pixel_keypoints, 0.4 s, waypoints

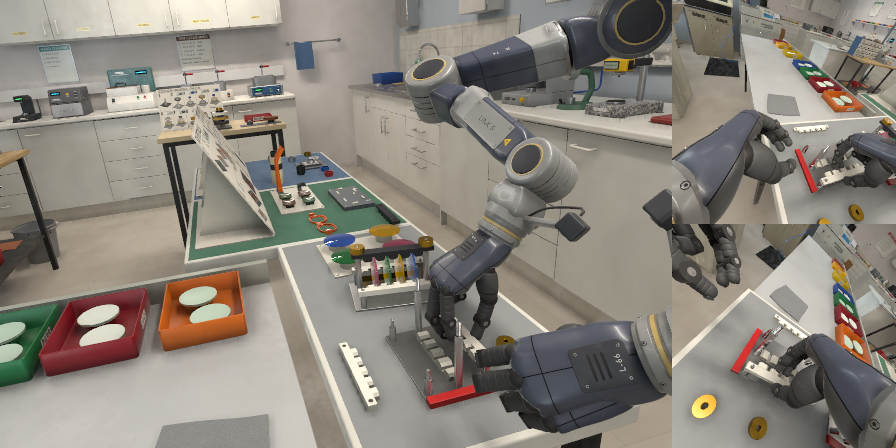R 174 148 625, 9 94 33, -97 15 -17, 15, tips 15 30 125, 24 59 126, 7 60 125, -10 43 56, -22 42 51. L 172 143 467, -15 36 92, 96 -16 22, 18, tips 15 -30 125, 24 -63 125, 6 -63 125, -10 -40 66, -22 -39 60. Base. Camera 1274, -8 -93 -35

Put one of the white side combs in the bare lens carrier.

R626540500639657501612666500t500498500i500502500m500502500r500499500l500500500 L742690501685700501648715499t500500499i500500500m500500500r500500500l500500500 B500500500
